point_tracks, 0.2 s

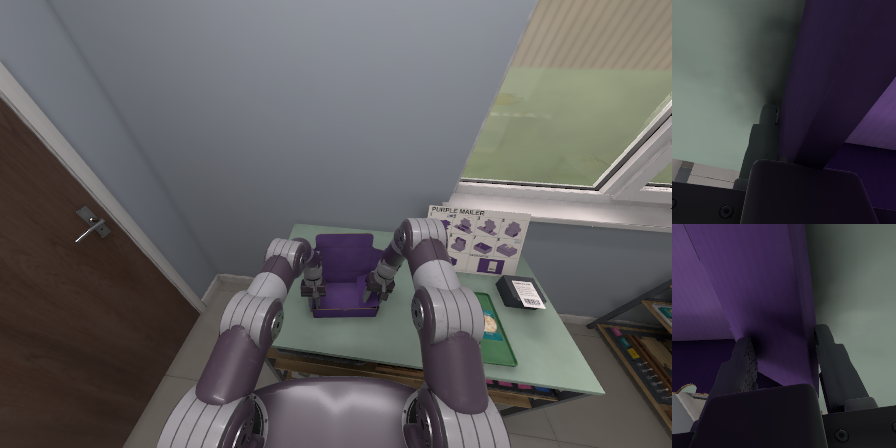R 141 294 879, -21 80 57, 98 15 15, 48. L -86 336 906, 0 92 39, 100 -1 1, 14. Base. Camera 888, 0 -73 -69
0: (381.0, 277.8, 0.811)
1: (362.6, 297.0, 0.874)
2: (379.2, 298.8, 0.884)
10: (312.4, 281.8, 0.859)
11: (317.9, 306.2, 0.906)
12: (309.5, 306.3, 0.905)
base: (0.000, 0.000, 0.000)

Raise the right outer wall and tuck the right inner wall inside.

0: (376.7, 278.0, 0.834)
1: (362.7, 300.9, 0.887)
2: (379.5, 301.7, 0.892)
10: (312.2, 282.6, 0.865)
11: (317.2, 307.7, 0.906)
12: (309.7, 307.8, 0.906)
